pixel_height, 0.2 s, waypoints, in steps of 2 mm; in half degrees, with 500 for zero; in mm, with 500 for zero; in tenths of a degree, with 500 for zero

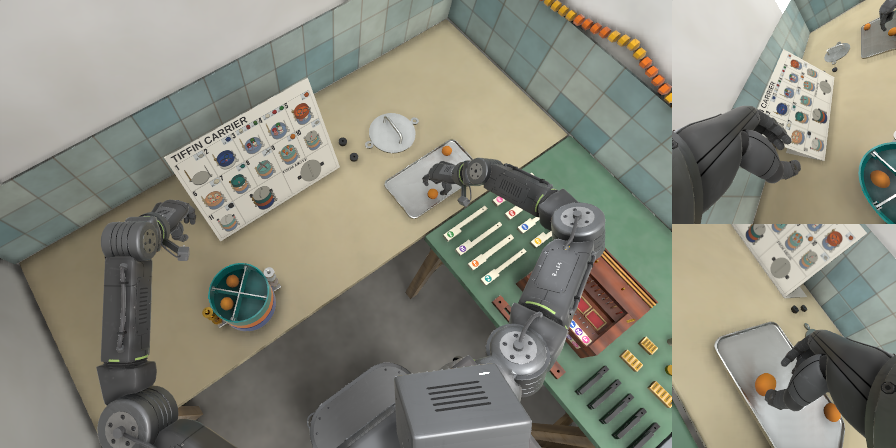R 283 1170 583, -1 100 0, -83 0 56, 24, tips 13 14 104, 12 64 105, 6 36 62, -8 34 55, -18 33 50. L -316 894 350, 0 100 0, -19 0 -98, 24, tips 13 -21 104, 17 -57 105, 4 -58 105, -10 -58 102, -23 -60 92. Base. Camera 2026, 0 93 37, 100 0 0

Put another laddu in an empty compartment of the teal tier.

R432192413500500500504t500497500i500503500m500500499r500500500l499501499 L186227566501501500501t500500500i500499499m500500500r500500500l500501500 B500501499
